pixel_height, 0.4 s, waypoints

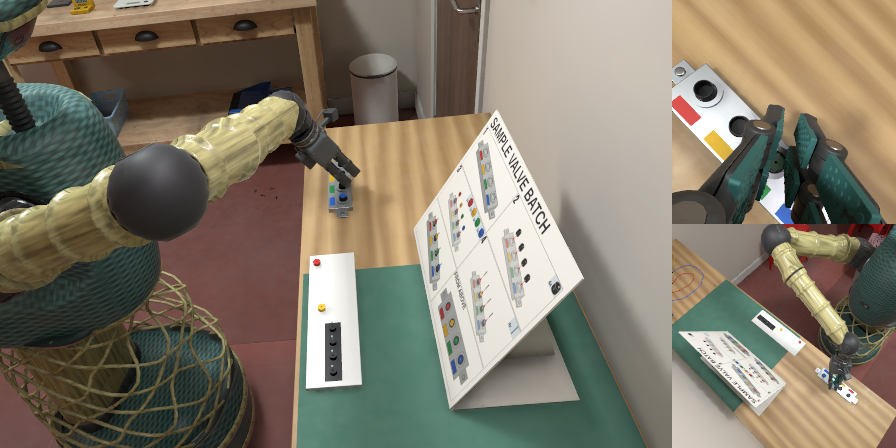R -51 714 1046, 46 85 27, 51 -1 -86, 13. Base. Camera 766, -6 64 77, 99 10 0

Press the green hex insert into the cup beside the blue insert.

R345172049500500500517 B500500500
